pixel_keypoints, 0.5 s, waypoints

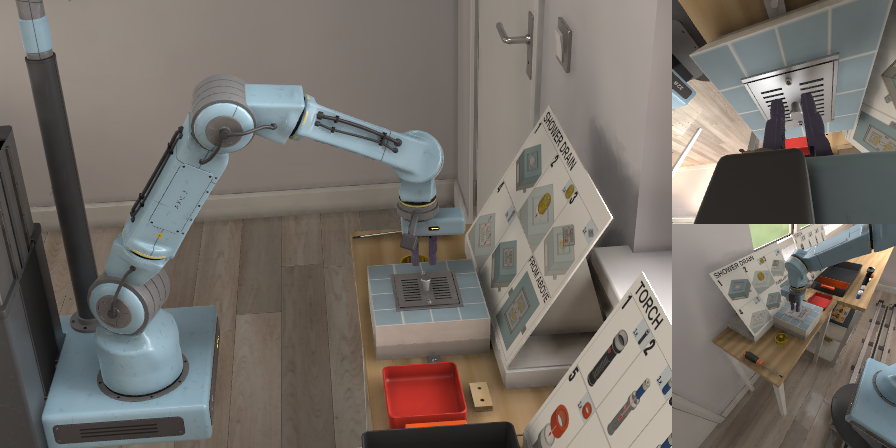R 143 58 1840, 6 87 50, 100 -5 -3, 18. Base. Camera 1078, -5 -87 -49

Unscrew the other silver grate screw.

R585464488580547496591563480 B500500500
